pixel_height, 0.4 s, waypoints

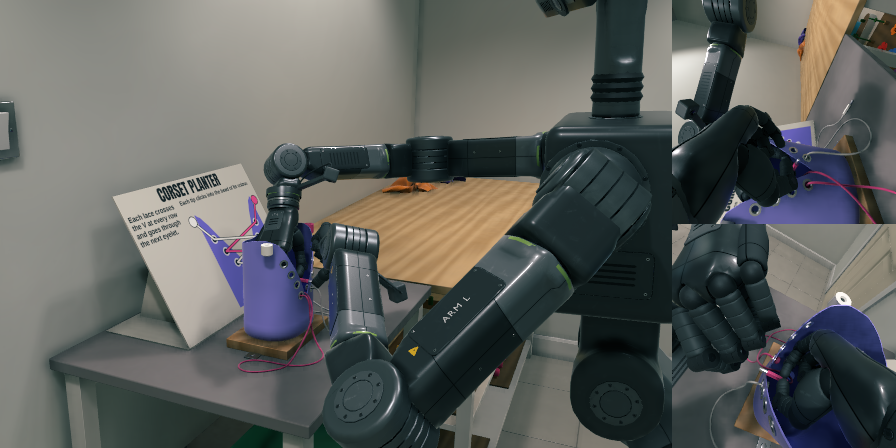R -68 392 1088, 29 96 7, -41 19 -89, 0, tips 18 36 106, 20 52 108, 6 45 63, -10 42 56, -22 42 51. L -23 363 1061, -50 68 54, -38 39 -84, 7, tips 17 -31 107, 18 -63 108, 7 -43 74, -10 -40 66, -21 -39 59. Base. Camera 500, 0 25 97, 100 -1 0

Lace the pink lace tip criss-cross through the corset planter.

R296283107t501505498i501496497m500499500r500500500l501499501 L321271139500500500500t500500500m500500500r500500500l500500500 B500500500
